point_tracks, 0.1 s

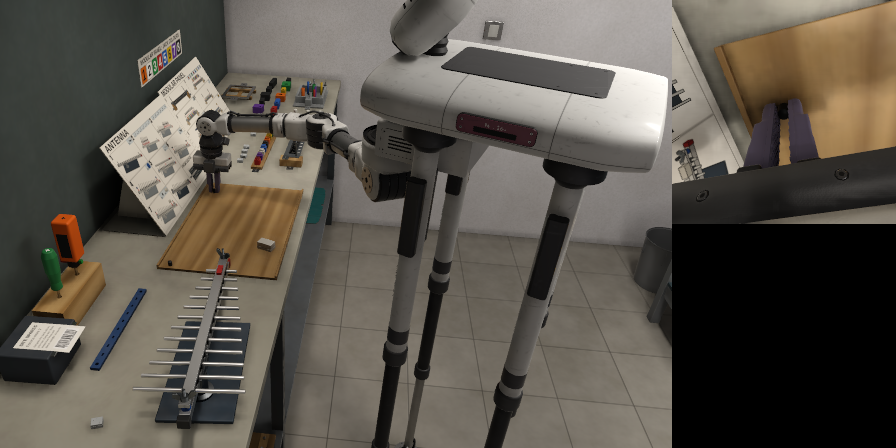R -393 -115 1837, -5 85 53, 99 9 -6, 10. Base. Camera 917, 4 -85 -53
0: (211.0, 153.3, 1.773)
1: (208.8, 186.8, 1.837)
2: (217.9, 187.7, 1.836)
base: (0.000, 0.000, 0.000)

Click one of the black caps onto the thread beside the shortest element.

0: (210.9, 151.9, 1.770)
1: (210.1, 185.6, 1.834)
2: (216.3, 186.2, 1.833)
